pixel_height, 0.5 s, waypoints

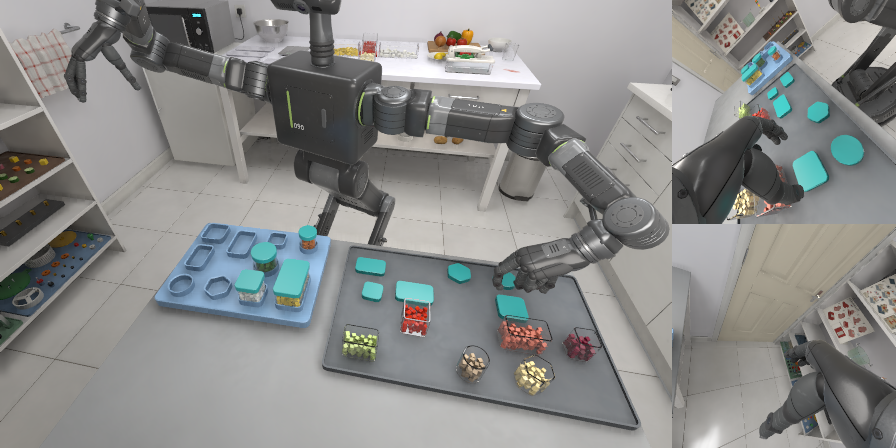R -530 273 801, 0 100 0, -77 0 -63, 96, tips 15 -12 123, 21 106 124, 4 106 125, -13 107 122, -28 104 102. L 388 549 450, -1 100 -1, 99 1 -17, 72, tips 15 -3 124, 24 -90 125, 7 -91 125, -10 -40 66, -21 -39 59. Base. Camera 644, 0 65 76, 100 0 0

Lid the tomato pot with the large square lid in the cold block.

R108090371t500500500 L512305023500504499499t500500500i500499500m500500500r500500500l500500500 B500500500
